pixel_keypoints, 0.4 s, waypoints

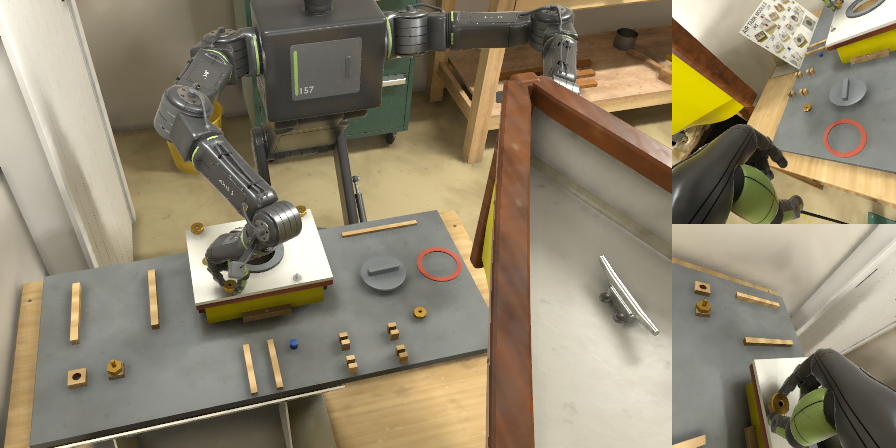R -202 114 1250, -2 71 70, -90 -32 31, 10, tips 15 30 124, 15 64 125, 7 45 62, -10 43 56, -22 42 51. L 361 -52 1348, -1 72 69, 54 -58 61, 22, tips 15 -21 124, 15 -73 125, 7 -43 74, -10 -40 66, -21 -39 60. Base. Camera 1095, 1 -71 -70

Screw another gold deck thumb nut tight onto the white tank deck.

R387522501399590503389586499t501503500i500497500m500500500r500500500l500500500 L685392500677453499670469501t500501500i500500500m500500500r500500499l500500500 B500500500
